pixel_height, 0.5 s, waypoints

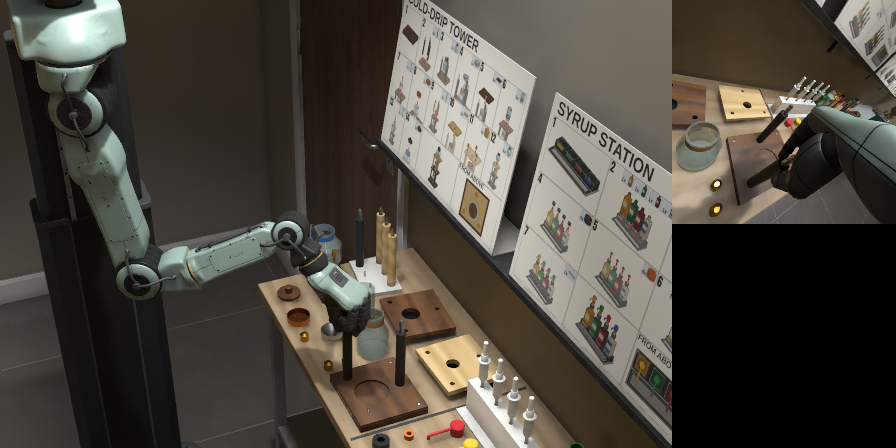R 12 1351 1706, 0 100 0, 90 0 -45, 10, tips 19 34 148, 21 73 150, 8 54 77, -14 51 69. Base. Camera 1520, -1 54 84, 100 1 0

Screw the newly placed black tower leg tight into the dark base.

R348327168500500500490t486508500i514493500m500500505r500500503
